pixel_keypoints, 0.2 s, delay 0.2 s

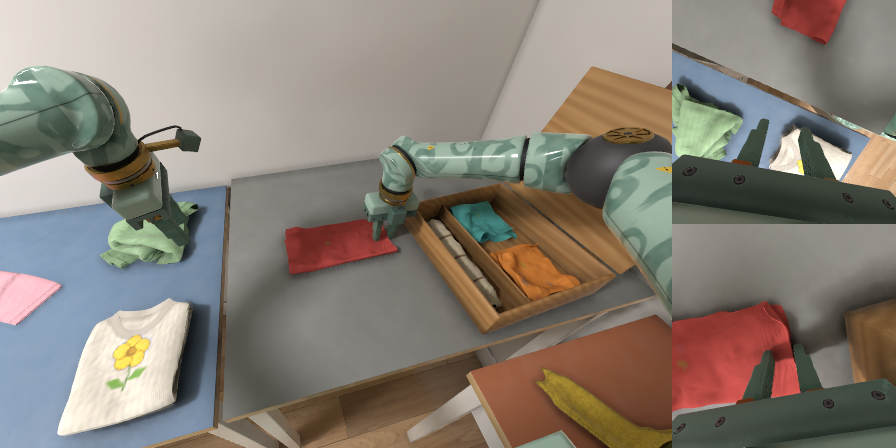R 117 26 659, -6 71 70, 97 -12 21, 26. L -263 7 449, 7 61 79, 42 70 -58, 39. Base. Head -14 46. Camera 504, 0 -70 -72

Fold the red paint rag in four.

R554459502536517501550514499 L296423500 B500500500 E501500
